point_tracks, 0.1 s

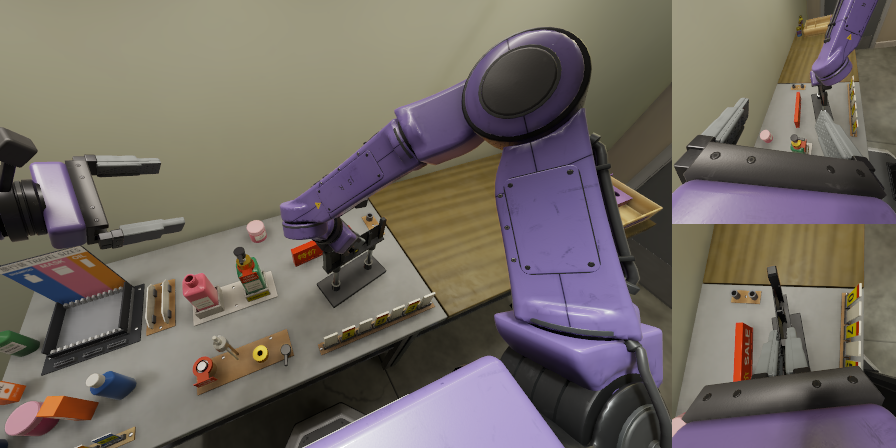R 48 39 640, 50 24 83, 58 61 -53, 11. L -260 -43 395, 66 -19 73, 47 86 -19, 94. Base. Camera 1554, 0 -64 -76
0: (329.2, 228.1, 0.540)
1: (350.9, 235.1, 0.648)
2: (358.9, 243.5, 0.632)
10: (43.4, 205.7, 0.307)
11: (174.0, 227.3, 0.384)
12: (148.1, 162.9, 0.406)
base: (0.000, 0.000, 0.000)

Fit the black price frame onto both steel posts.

0: (329.3, 230.8, 0.546)
1: (352.0, 238.8, 0.651)
2: (357.3, 244.3, 0.640)
10: (43.5, 205.7, 0.307)
11: (174.1, 227.3, 0.384)
12: (148.3, 163.0, 0.406)
